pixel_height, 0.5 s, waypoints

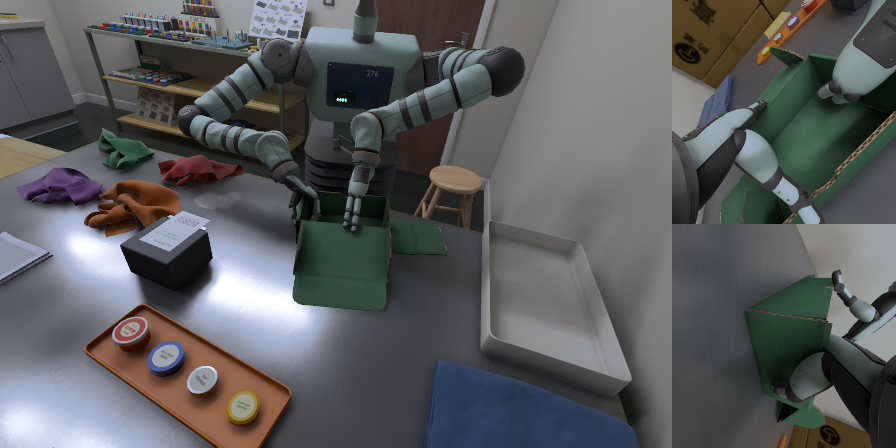R -50 482 645, -8 71 -70, 100 3 -8, 10, tips 9 27 103, 17 50 103, 3 49 104. L 73 456 669, 0 100 8, 13 -8 99, 81, tips 13 32 89, 24 -125 75, 5 -134 78. Base. Camera 509, 4 59 80, 100 -7 0

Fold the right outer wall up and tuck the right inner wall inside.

R301225024495498498490t507531485i499487495m501491496 L352214043507501498499t500500500i502511513m500513515 B500500500
